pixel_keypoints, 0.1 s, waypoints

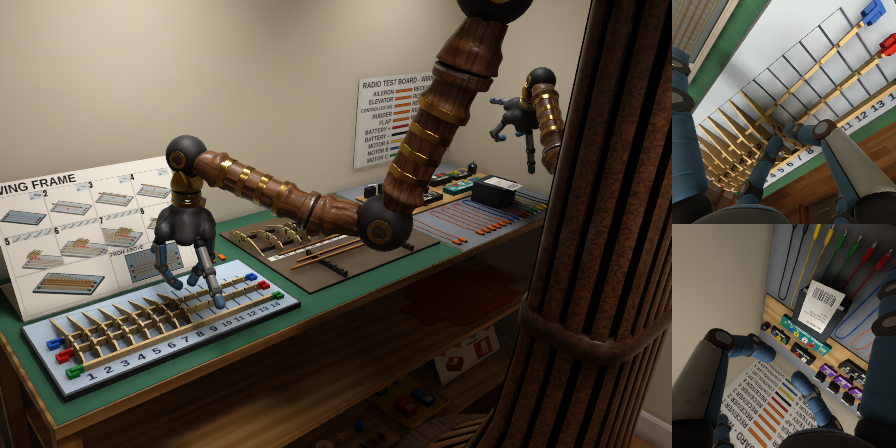R 583 -290 1918, -5 44 90, -95 26 -18, 37, tips 0 -29 163, 146 0 157, 0 28 163, -146 0 158. L -329 124 1248, -11 92 37, 74 -17 65, 10, tips 0 15 178, 145 0 158, 0 -15 179, -145 0 159. Base. Camera 1483, 5 -91 -40

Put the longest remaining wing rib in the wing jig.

R684337500678368500665372500i500500500m500500500r500500500 L397477580400546576390549578t500500500i500500501m500500500r498500498 B500499500
